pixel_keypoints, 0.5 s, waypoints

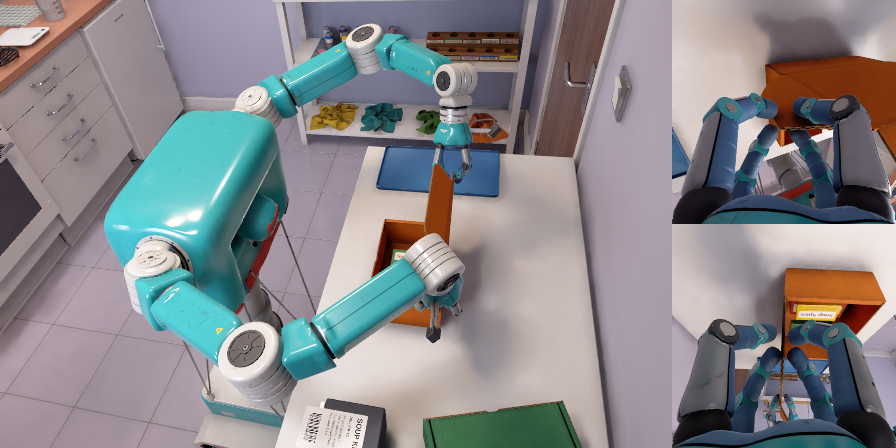R 190 130 959, 22 33 92, -60 -69 40, 18, tips 0 -18 120, 14 0 119, 0 14 119, -13 0 119. L 262 -107 1181, 4 93 35, 51 28 -81, 23, tips 0 20 122, 17 0 120, 0 -16 120, -17 0 120. Base. Camera 973, -11 -70 -71

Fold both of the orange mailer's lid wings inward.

R599584511610619509594593511t500502503i501500504m500501504r498500504 L616358505616437513610435497t500498501i500500503m500500503r500500503 B500500500
